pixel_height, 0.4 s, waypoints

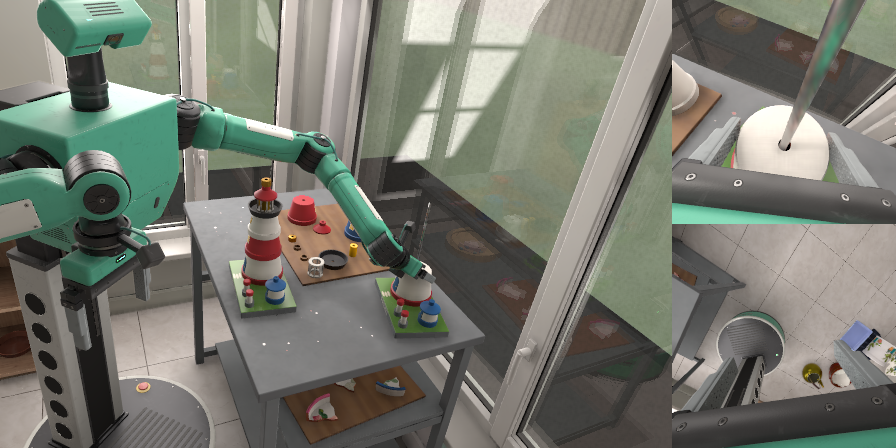R -266 518 584, 0 100 0, -37 0 -93, 110. L 332 841 1247, 60 61 51, 65 0 -76, 96. Base. Camera 945, 5 50 87, 99 -11 0

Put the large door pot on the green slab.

R114314426 L417269102500501500513 B500500500
